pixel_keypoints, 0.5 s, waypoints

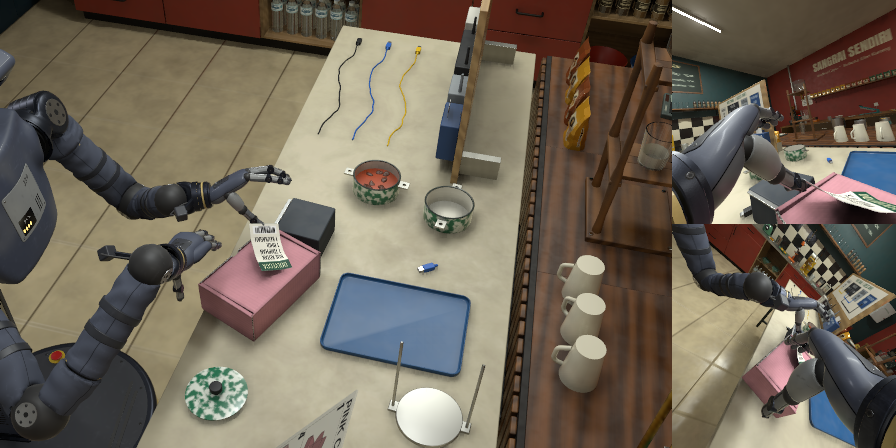R -290 91 1482, 6 56 83, 25 -81 52, 96, tips 15 -13 123, 21 106 124, 4 107 125, -13 107 122, -28 104 102. L -139 -47 1635, 86 44 24, -50 83 26, 96, tips 16 11 123, 21 -106 124, 4 -106 126, -12 -106 122, -28 -105 102. Base. Camera 1280, 3 -72 -69

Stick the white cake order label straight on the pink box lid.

R340518500t500500500i500500500m500500500r500500500l500500500 L387430500t500499499i500500501m500501499r500500500l500500500 B500500500
